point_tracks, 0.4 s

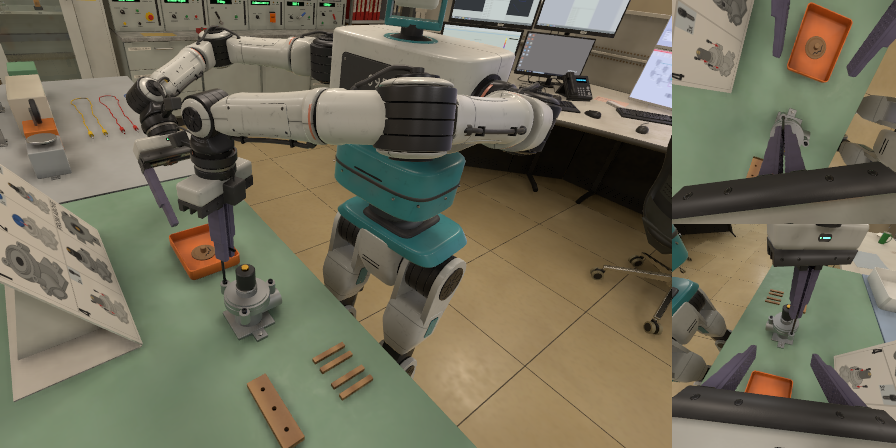R -279 -27 767, 42 91 0, -73 34 -59, 100. L -205 51 690, -8 82 57, 43 -49 76, 4. Base. Camera 612, 8 -82 -57
0: (174.2, 156.8, 0.767)
1: (225.5, 200.9, 0.802)
2: (169.8, 219.7, 0.731)
10: (217.7, 194.7, 0.621)
11: (228.1, 247.1, 0.699)
12: (219.5, 254.3, 0.681)
base: (0.000, 0.000, 0.000)

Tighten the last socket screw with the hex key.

0: (174.2, 156.7, 0.767)
1: (225.5, 200.8, 0.802)
2: (169.8, 219.5, 0.731)
10: (212.9, 196.7, 0.617)
11: (225.6, 252.5, 0.688)
12: (214.3, 253.0, 0.684)
